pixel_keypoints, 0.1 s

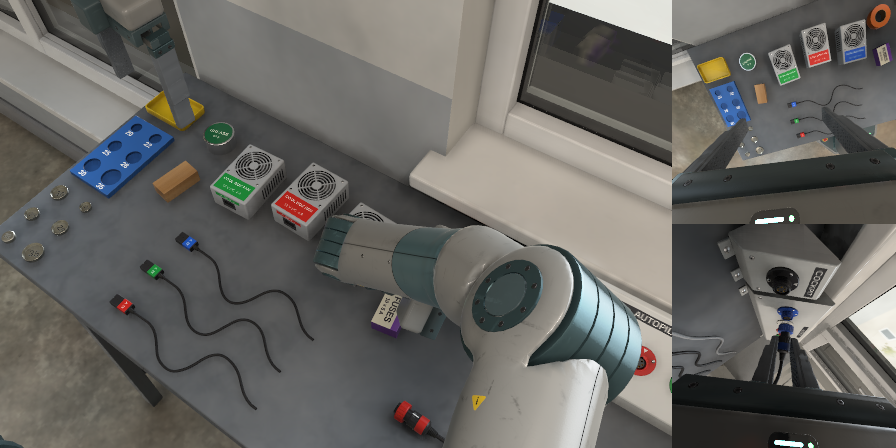R 254 120 815, 93 35 15, 37 -89 -27, 20. L -241 -175 848, 6 58 81, 70 56 -45, 128. Base. Camera 858, -6 -58 -81

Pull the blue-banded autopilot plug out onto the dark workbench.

R612594491694652487701631494 L288185501351340501287262501 B500500500
